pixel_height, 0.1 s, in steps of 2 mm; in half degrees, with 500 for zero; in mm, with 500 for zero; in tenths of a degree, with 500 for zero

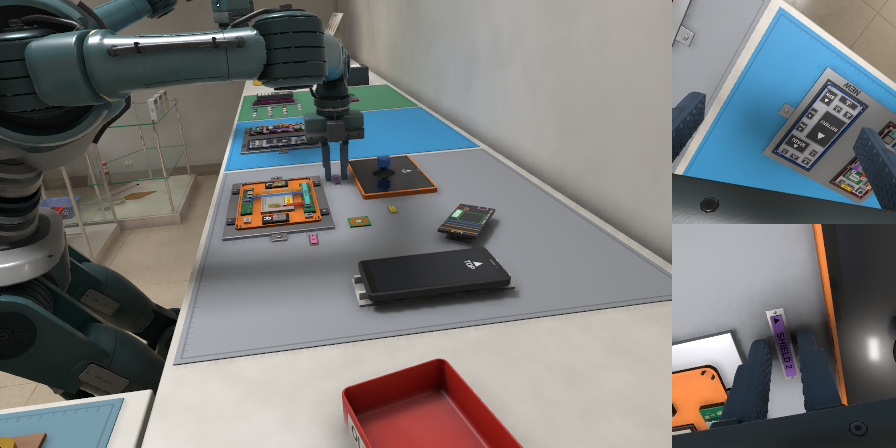R -18 314 913, -1 100 0, 99 1 12, 21. L -215 101 1067, 0 100 0, -46 0 89, 110. Base. Camera 1179, -2 42 91, 100 6 0

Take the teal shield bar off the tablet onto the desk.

R335170436500500500500 B500500500
